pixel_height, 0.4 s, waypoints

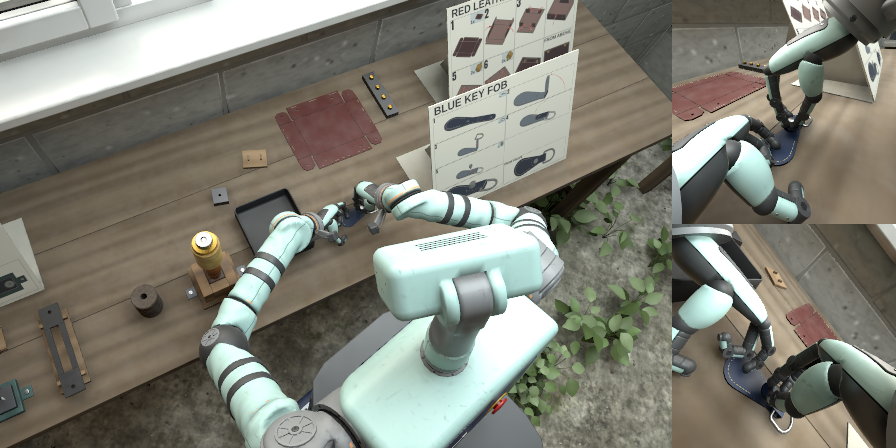R 169 1173 607, 0 100 0, -58 0 81, 3, tips 13 30 104, 21 45 106, 5 46 104. L 136 1195 558, 66 74 -13, -14 -5 -99, 29, tips 13 -11 91, 13 -68 91, 5 -37 62. Base. Camera 1199, 8 90 43, 100 -9 0

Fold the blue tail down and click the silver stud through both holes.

R361206024500498500497t501514495i497493497m500495497 L347229000499500500501t500500500i497498501m500500500 B500500500
